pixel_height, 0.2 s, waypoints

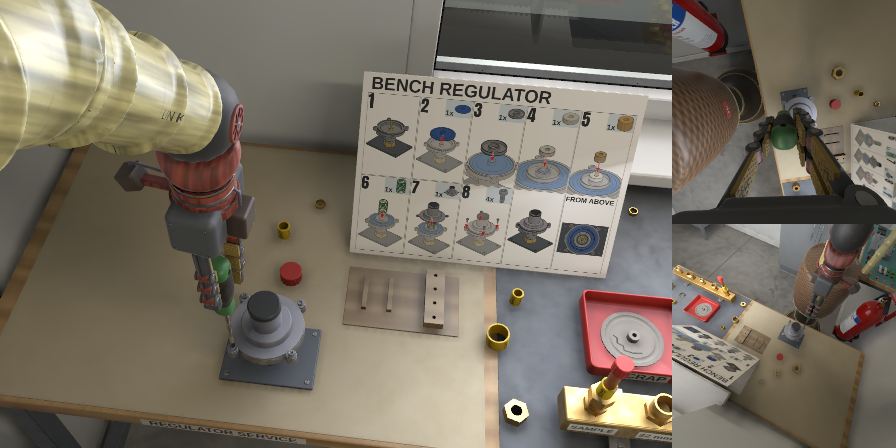R -136 694 451, -5 100 3, 24 -1 97, 30. Camera 950, 0 79 61, 100 -1 0

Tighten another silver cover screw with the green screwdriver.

R217282256500437500491
